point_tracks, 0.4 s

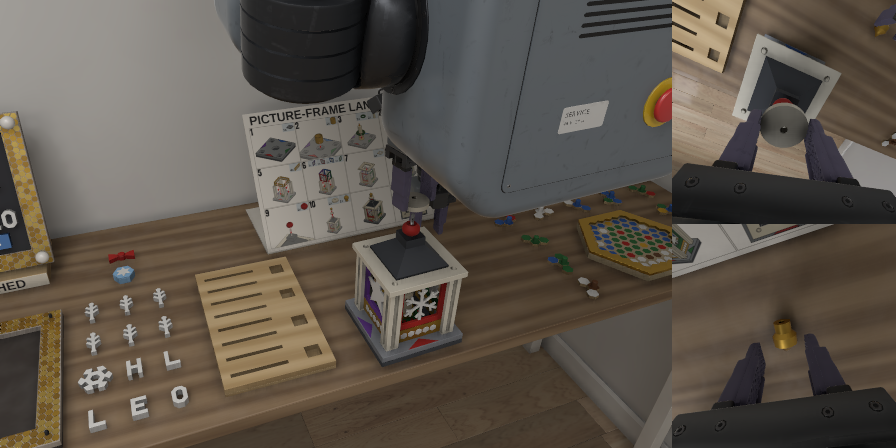R 196 10 1245, -2 83 55, 96 -15 25, 44. L 125 -45 919, -2 83 56, 82 -31 49, 48. Base. Camera 749, 2 -83 -55
0: (431.6, 179.1, 1.179)
1: (411.8, 229.7, 1.237)
2: (439.0, 225.4, 1.253)
10: (420.9, 125.5, 0.852)
11: (429.0, 188.9, 0.935)
12: (397.0, 201.1, 0.902)
base: (0.000, 0.000, 0.000)

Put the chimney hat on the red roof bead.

0: (431.6, 179.0, 1.179)
1: (411.7, 229.6, 1.237)
2: (439.0, 225.2, 1.253)
10: (421.6, 130.1, 0.853)
11: (427.4, 194.0, 0.934)
12: (400.2, 204.5, 0.906)
